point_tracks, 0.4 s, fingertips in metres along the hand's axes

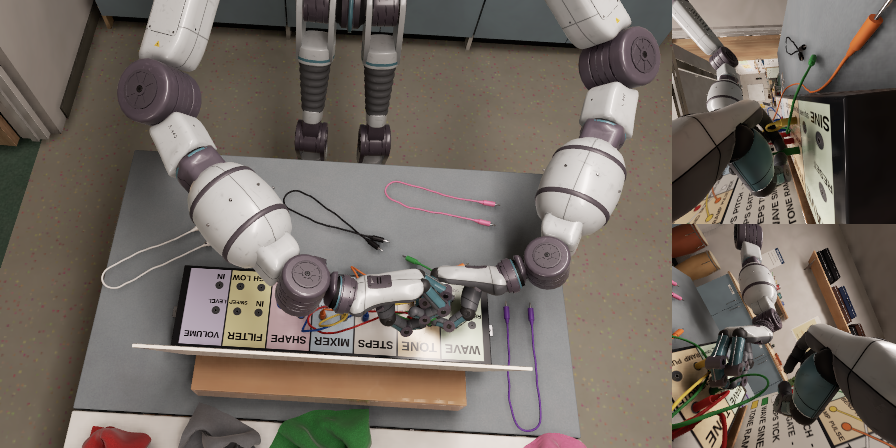R 171 176 1034, 61 66 44, 79 -51 -34, 6, tips 24 39 134, 26 77 135, 8 54 93. L 181 195 1136, -53 84 12, 83 54 -13, 0, tips 23 -48 132, 28 -68 134, 9 -56 79. Base. Camera 1194, 3 -43 -90
0: (392.7, 280.8, 0.981)
1: (424.9, 325.3, 1.038)
2: (437.3, 318.7, 1.029)
3 thumb: (0.024, 0.039, 0.134)
4 index: (0.026, 0.077, 0.135)
5 middle: (0.008, 0.054, 0.093)
10: (461.3, 271.8, 1.122)
11: (431.7, 325.6, 1.135)
12: (423.0, 319.8, 1.138)
13 thumb: (0.023, -0.048, 0.132)
14 index: (0.028, -0.068, 0.134)
15 middle: (0.009, -0.056, 0.079)
base: (0.000, 0.000, 0.000)

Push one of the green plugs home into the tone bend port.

0: (393.1, 281.5, 0.979)
1: (425.3, 326.1, 1.036)
2: (437.8, 319.4, 1.027)
3 thumb: (0.024, 0.038, 0.134)
10: (463.7, 268.7, 1.120)
11: (435.6, 323.8, 1.132)
12: (423.4, 315.7, 1.135)
13 thumb: (0.024, -0.037, 0.133)
14 index: (0.026, -0.079, 0.136)
15 middle: (0.009, -0.054, 0.092)
